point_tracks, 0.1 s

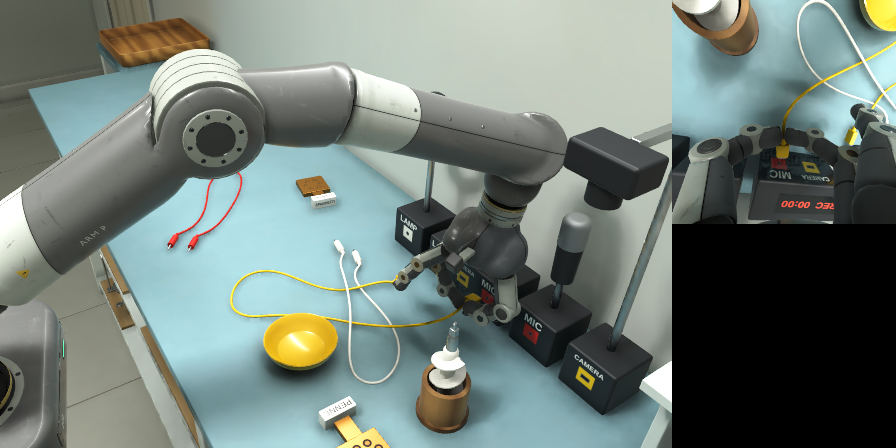R 190 127 915, -16 79 59, -69 -52 51, 0, tips 0 -14 157, 30 96 176, 0 10 159, -30 108 170. Base. Camera 689, 0 -82 -57
0: (485.2, 245.8, 0.844)
1: (466.3, 311.0, 0.910)
2: (455.7, 303.1, 0.920)
3: (0.000, -0.014, 0.157)
4: (0.030, 0.096, 0.176)
5: (0.000, 0.010, 0.159)
6: (-0.030, 0.108, 0.170)
base: (0.000, 0.000, 0.000)

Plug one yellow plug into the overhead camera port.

0: (503.1, 262.2, 0.823)
1: (488.5, 326.4, 0.891)
2: (476.5, 319.6, 0.900)
3: (0.000, -0.007, 0.153)
5: (0.000, -0.002, 0.152)
6: (-0.030, 0.108, 0.171)
